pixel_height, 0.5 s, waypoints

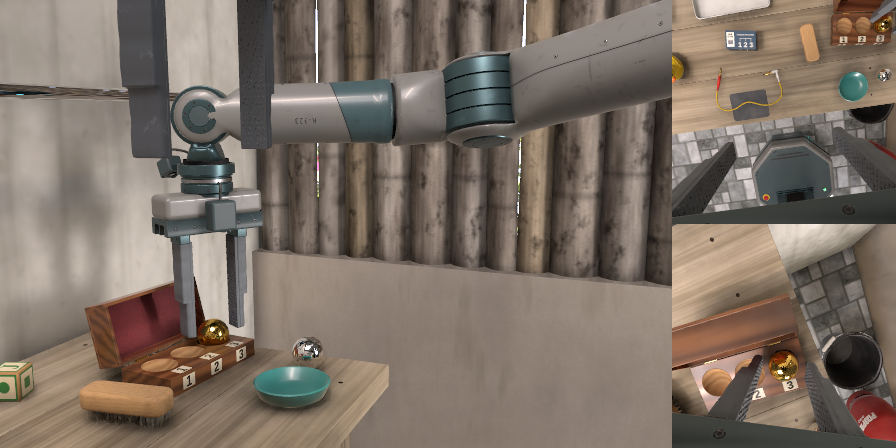R -159 256 835, 1 100 0, 80 0 60, 56. L -92 14 499, 0 100 0, 37 0 93, 128. Camera 303, 0 16 99, 100 1 0

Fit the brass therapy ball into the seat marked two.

R212327038500500500500 L209135290500500500500
